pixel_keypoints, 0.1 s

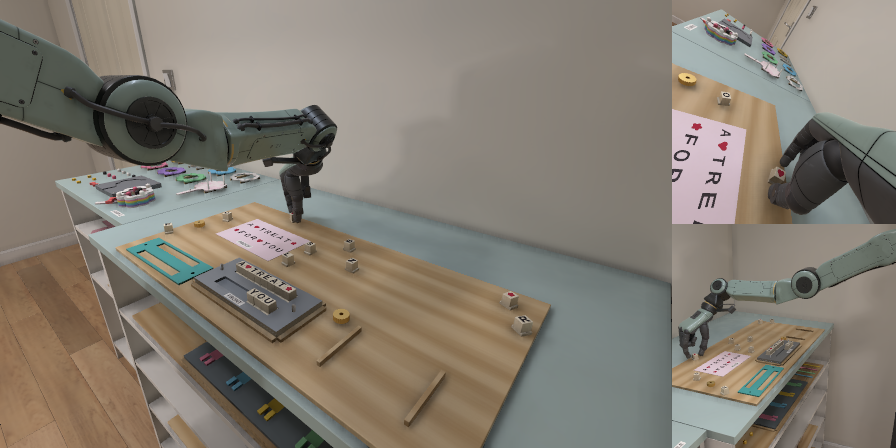R -105 -32 894, -1 89 45, -36 -42 83, 16, tips 19 31 149, 20 81 150, 8 52 89, -13 48 79. Base. Camera 1220, -1 -92 -40

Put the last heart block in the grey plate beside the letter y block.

R456413501460485501456477501t500500500i500500500m500500500r500500500 B500500500
